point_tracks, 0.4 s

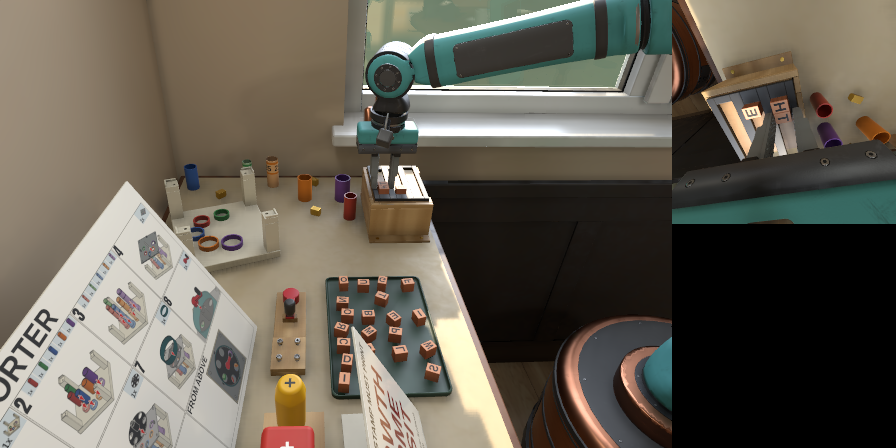R 94 -85 968, -3 82 57, -100 1 -6, 24. Camera 572, 3 -83 -56
0: (386.8, 124.9, 0.900)
1: (392.4, 180.6, 0.969)
2: (370.9, 180.7, 0.967)

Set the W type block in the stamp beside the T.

0: (390.3, 113.6, 0.874)
1: (395.8, 171.5, 0.944)
2: (373.8, 171.9, 0.940)
